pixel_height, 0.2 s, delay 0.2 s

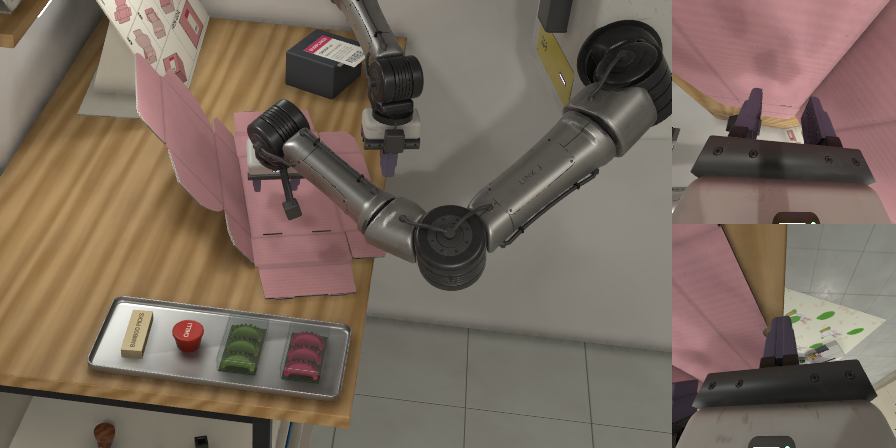R 145 1087 1604, 0 100 0, 99 0 10, 0. L -47 1065 1521, -4 86 50, -99 2 -10, 50. Base. Camera 1123, 3 60 80, 100 -5 0

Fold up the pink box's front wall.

R386165036500500500500 L273193015492501501500 B500500500
